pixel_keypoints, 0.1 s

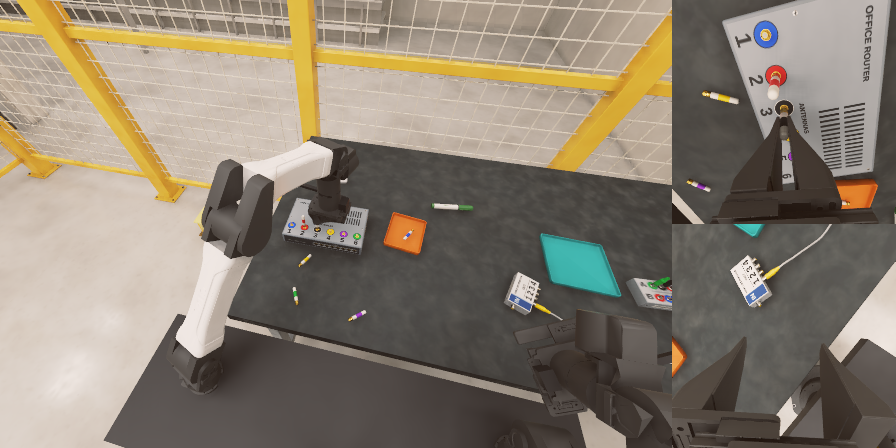R 423 219 481, 32 17 93, 28 92 -27, 75. L -57 -9 781, 1 61 79, 32 -75 58, 8. Camera 699, 0 -61 -79

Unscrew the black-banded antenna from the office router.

R780716500 L476450499479490497480498502
